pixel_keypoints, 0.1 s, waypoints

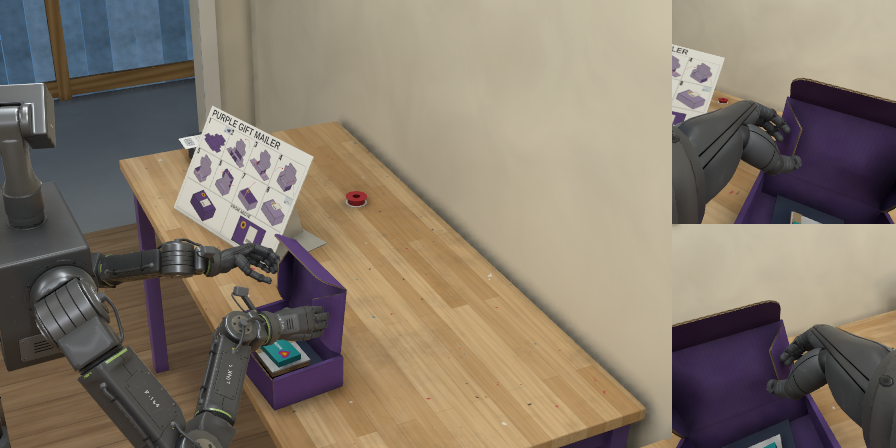R -56 179 2006, 24 0 97, 96 -14 -24, 30, tips 13 18 105, 14 61 105, 3 61 105, -10 61 102, -23 63 92. L -138 104 2136, 83 55 2, -42 65 -64, 32, tips 13 -18 105, 20 -65 105, 3 -61 105, -10 -61 102, -23 -63 92. Base. Camera 2118, 0 -87 -50

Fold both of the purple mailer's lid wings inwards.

R455639501462633500482629501t500500500i502497500m500499501r500500500l500500500 L388525500430582501440560499t500501499i501504500m500499500r500500500l499501500 B500500500
